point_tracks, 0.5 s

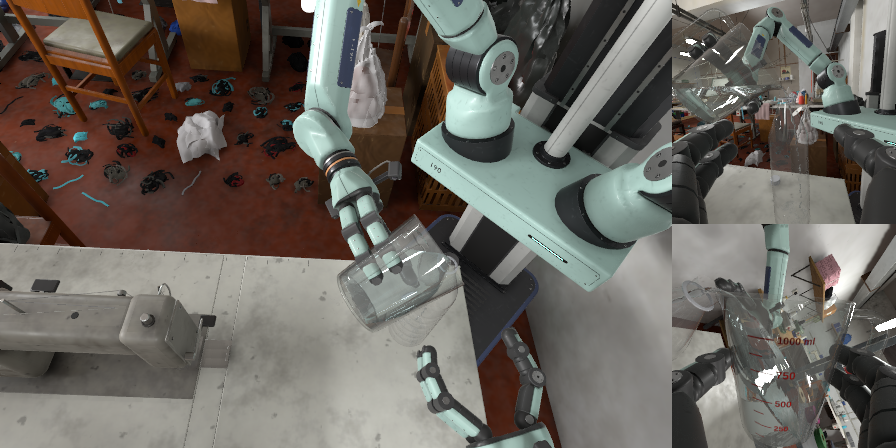R 84 68 569, 39 83 -40, -38 -25 -89, 109, tips 0 -70 177, 15 62 178, -15 60 178. L 204 193 589, -24 -84 49, 97 -17 19, 116, tips 0 70 177, 15 -68 178, -15 -68 178. Camera 850, 6 -56 -83
0: (359.0, 203.0, 0.616)
1: (402.9, 275.2, 0.626)
2: (380.4, 262.9, 0.511)
3: (0.000, -0.070, 0.177)
4: (0.015, 0.062, 0.178)
5: (-0.015, 0.060, 0.178)
10: (505.8, 438.5, 0.531)
11: (509.7, 340.6, 0.602)
12: (428.5, 361.0, 0.577)
13: (0.000, 0.070, 0.177)
14: (0.015, -0.068, 0.178)
15: (-0.015, -0.068, 0.178)

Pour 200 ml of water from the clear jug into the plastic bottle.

0: (359.5, 202.0, 0.615)
1: (402.0, 274.1, 0.617)
2: (383.1, 262.3, 0.516)
3: (0.000, -0.042, 0.176)
4: (0.015, 0.043, 0.177)
5: (-0.015, 0.042, 0.177)
10: (505.9, 438.3, 0.531)
11: (509.7, 340.4, 0.602)
12: (428.5, 360.9, 0.577)
14: (0.015, -0.069, 0.178)
15: (-0.015, -0.069, 0.178)
